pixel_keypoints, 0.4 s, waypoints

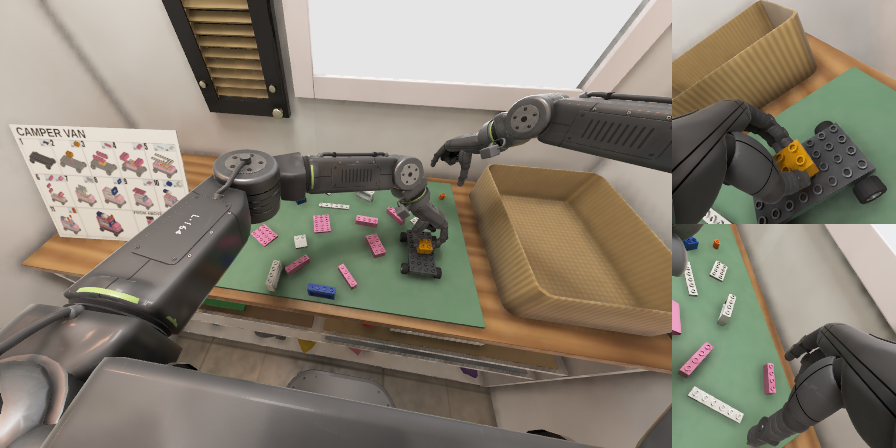R 277 -130 561, 0 62 78, -51 -67 54, 52, tips 13 -5 105, 13 83 105, 5 37 62, -9 34 56, -18 33 50. L 221 47 555, -3 77 63, -99 -11 9, 25, tips 17 -20 104, 19 -58 105, 8 -57 104, -9 -36 47, -18 -35 43. Base. Head 8 51. Camera 538, 0 -62 -78

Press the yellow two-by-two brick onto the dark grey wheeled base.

R631352500621434496597409504t500500500m500500500r500500500l500500500 L604469500582527499595530501t501458477i498523491m497520490r500500500l500500500 B500500500 E499500
